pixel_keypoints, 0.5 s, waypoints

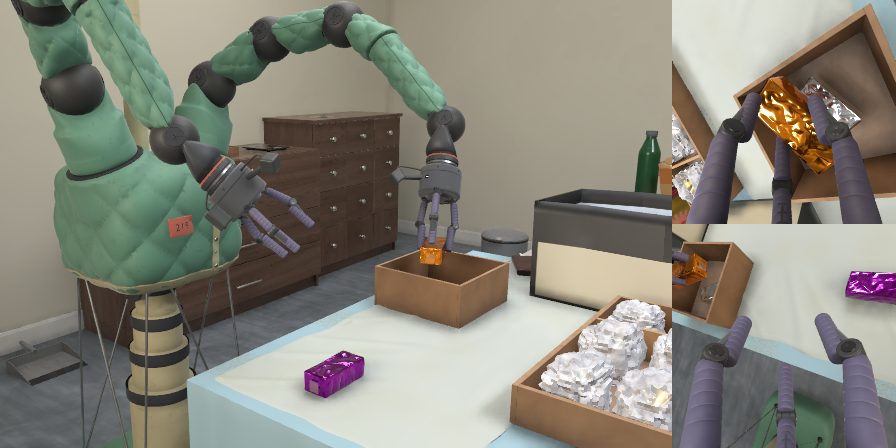R -68 26 1022, 75 64 16, 2 22 -98, 64. L 186 35 1199, -14 95 -27, -71 9 70, 48. Camera 440, 0 -97 -23

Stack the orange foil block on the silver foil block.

R399451499458513499456532499 L602437510583526509609522512
